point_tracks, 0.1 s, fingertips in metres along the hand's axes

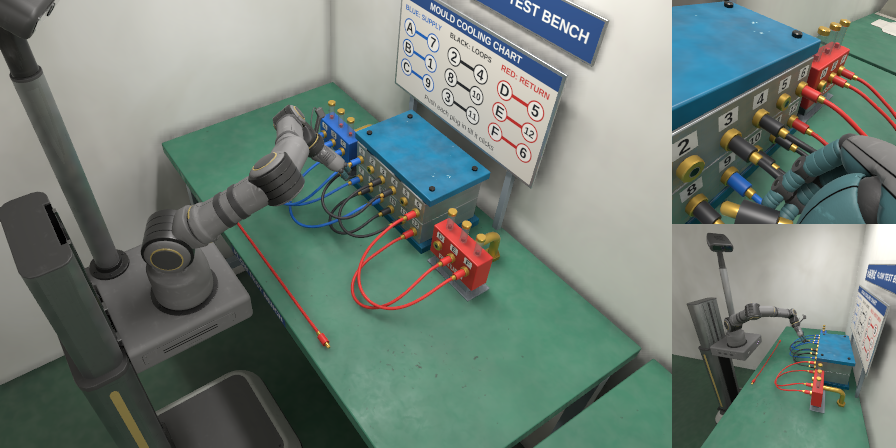R 15 -140 1563, 24 27 93, 70 62 -36, 10, tips 12 28 104, 20 51 105, 5 50 105. Base. Camera 1190, 0 -69 -72
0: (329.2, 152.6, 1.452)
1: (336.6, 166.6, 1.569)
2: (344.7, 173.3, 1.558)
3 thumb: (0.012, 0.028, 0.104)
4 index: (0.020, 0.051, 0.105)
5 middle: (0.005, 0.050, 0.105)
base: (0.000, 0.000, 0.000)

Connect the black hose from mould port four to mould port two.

0: (333.3, 153.3, 1.471)
1: (345.9, 168.4, 1.583)
2: (350.1, 173.5, 1.575)
3 thumb: (0.013, 0.045, 0.098)
4 index: (0.018, 0.041, 0.102)
5 middle: (0.004, 0.042, 0.102)
